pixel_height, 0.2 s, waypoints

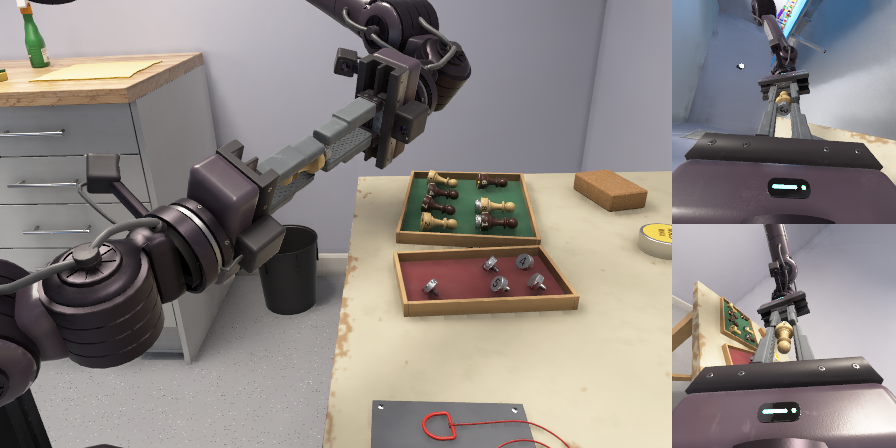R -38 157 463, 60 -17 78, 32 -85 -43, 26. L -15 151 492, -61 15 -78, -13 95 29, 19. Camera 350, -2 43 90, 100 5 0

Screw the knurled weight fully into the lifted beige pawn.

R302163193520495527474 L327146199480505474494
